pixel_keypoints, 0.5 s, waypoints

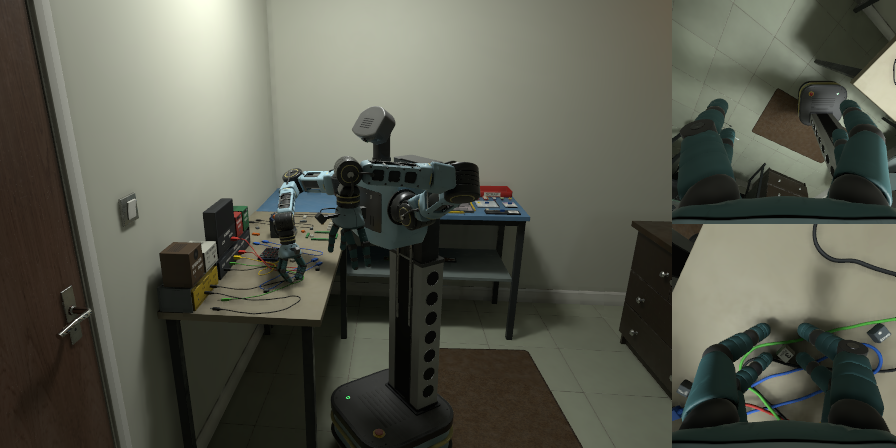R -165 206 1841, 14 98 11, -87 18 -47, 27, tips 19 -21 131, 19 22 132, -19 22 131, -19 -22 131. L 33 80 1238, 1 95 31, -46 -27 84, 112, tips 19 66 131, 19 -66 131, -19 -66 131, -19 66 131. Base. Camera 1600, -1 -95 -31

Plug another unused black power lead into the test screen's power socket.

R451537500463576511454584498t500500500i500500500m500500500r500500500 L511478500 B500500500
